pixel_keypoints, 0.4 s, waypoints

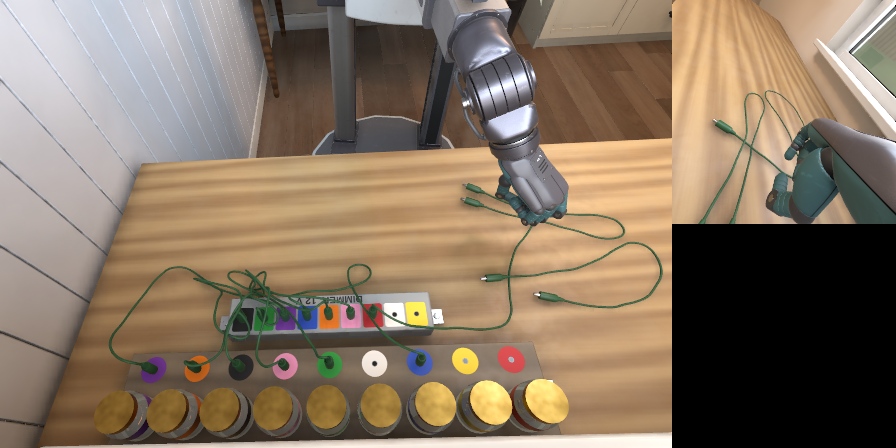R 311 -23 628, 1 52 86, 76 55 -34, 7, tips 17 29 104, 18 66 105, 7 37 87, -8 32 78, -18 32 70. Base. Camera 582, -5 -56 -83

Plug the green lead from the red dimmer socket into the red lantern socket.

R731412574699452575717464573t500499500i500500500m500500500r500500500l500500500 B500500500
